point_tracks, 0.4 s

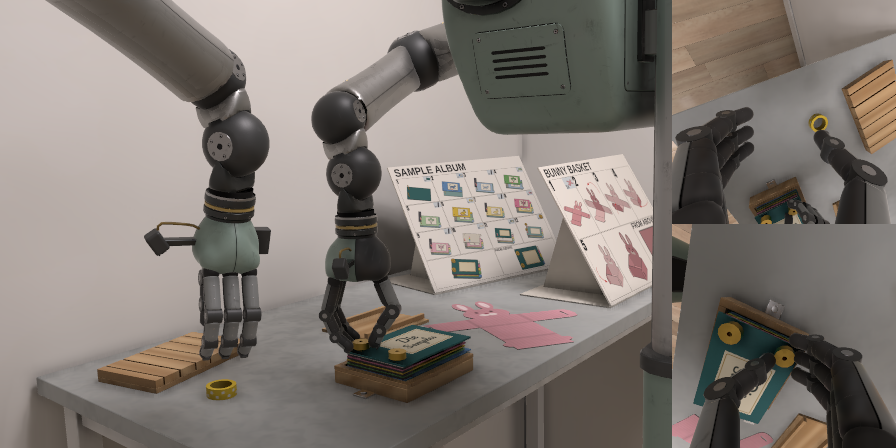R 36 161 1052, 5 99 13, -97 2 23, 20, tips 0 -19 145, 23 15 146, 0 19 147, -23 15 146. L -147 130 909, -14 95 27, -40 -30 87, 69, tips 0 44 145, 23 -43 147, 0 -43 147, -23 -43 147. Base. Camera 376, -4 -99 -14
0: (356.6, 252.7, 1.036)
1: (374.2, 335.7, 1.048)
2: (346.8, 335.2, 1.057)
3: (0.000, -0.019, 0.145)
4: (0.023, 0.015, 0.146)
5: (0.000, 0.019, 0.147)
6: (-0.023, 0.015, 0.146)
10: (225.2, 235.9, 0.877)
11: (206.6, 313.5, 0.948)
12: (225.2, 344.3, 0.870)
13: (0.000, 0.044, 0.145)
14: (0.023, -0.043, 0.147)
15: (0.000, -0.043, 0.147)
16: (-0.023, -0.043, 0.147)
base: (0.000, 0.000, 0.000)

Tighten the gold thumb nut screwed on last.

0: (357.0, 252.6, 1.035)
1: (375.4, 335.0, 1.050)
2: (345.7, 335.6, 1.054)
3: (0.000, -0.020, 0.145)
4: (0.023, 0.016, 0.146)
5: (0.000, 0.021, 0.147)
10: (225.3, 235.8, 0.877)
11: (206.7, 313.4, 0.948)
12: (225.4, 344.3, 0.870)
